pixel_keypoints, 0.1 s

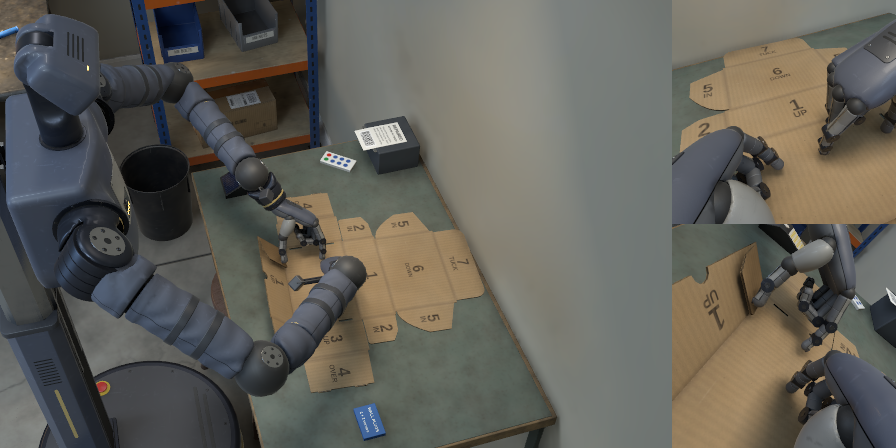R -9 156 1931, 1 67 74, -19 -72 66, 53, tips 13 0 124, 13 93 125, 6 44 73, -9 41 65, -21 40 59. L -75 72 1988, 2 96 30, -98 8 -18, 47, tips 16 -5 125, 15 -91 126, 6 -44 75, -10 -40 66, -21 -40 59. Base. Camera 1543, 0 -68 -74

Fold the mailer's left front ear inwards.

R494559504497628505491594503t502502500i501500500m500500500r500500500l500500500 L466465500455543500481539500t500498496i500506492m500500500r500500500l500500500 B500500500
